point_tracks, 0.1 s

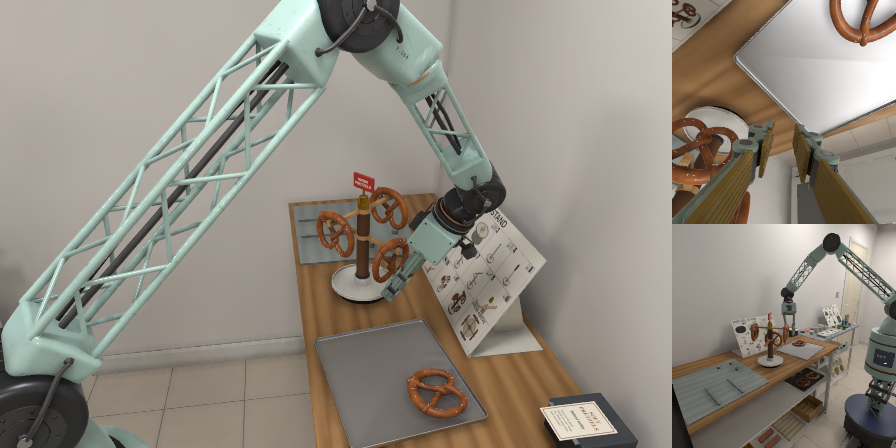R 139 150 1195, -41 67 62, -52 39 -76, 29. Base. Camera 862, -2 -88 -47
0: (419.8, 254.5, 1.121)
1: (398.0, 281.3, 1.214)
2: (389.2, 291.4, 1.177)
base: (0.000, 0.000, 0.000)

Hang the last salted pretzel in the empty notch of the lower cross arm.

0: (409.9, 254.1, 1.117)
1: (393.5, 286.8, 1.203)
2: (386.4, 297.6, 1.164)
